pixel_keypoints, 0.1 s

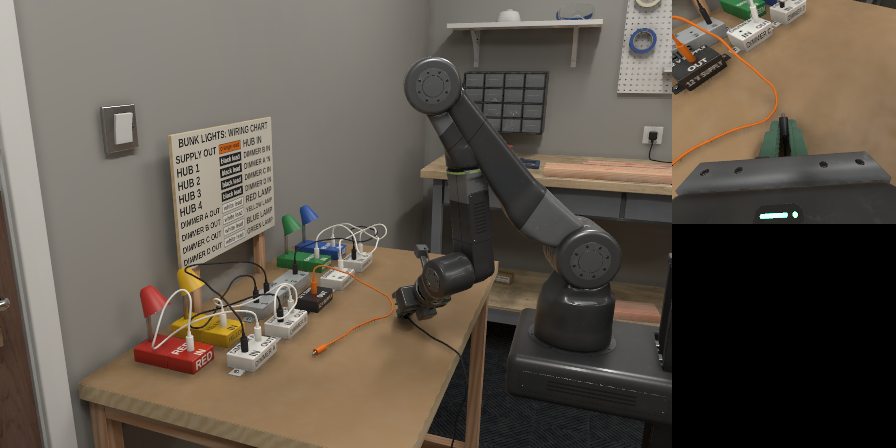R 156 198 1335, -26 44 86, 93 -11 34, 12. Base. Camera 567, -1 -96 -27

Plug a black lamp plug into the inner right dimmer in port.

R588602500563629502572628498 B500500500
